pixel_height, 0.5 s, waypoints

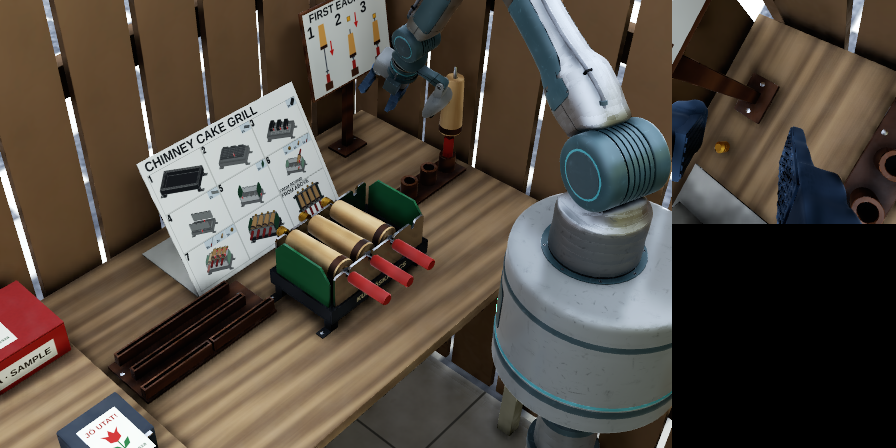R 118 1132 1754, -18 89 42, 81 38 -45, 56. Base. Camera 1325, 0 65 76, 100 0 0

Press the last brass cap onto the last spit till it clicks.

R367118145527440489500 B500500500
